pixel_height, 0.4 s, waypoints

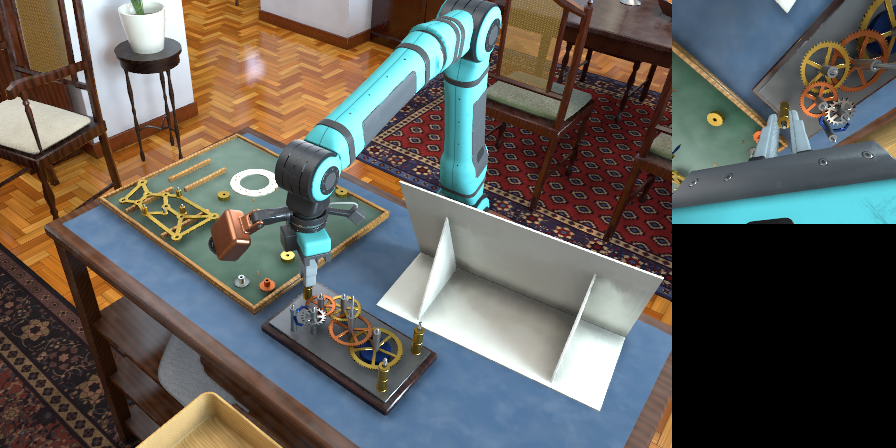R -28 735 797, 0 100 0, 34 0 -94, 15. Base. Camera 820, 2 61 79, 100 -3 0

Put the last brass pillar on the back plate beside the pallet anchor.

R307278077500499500485 B500500500
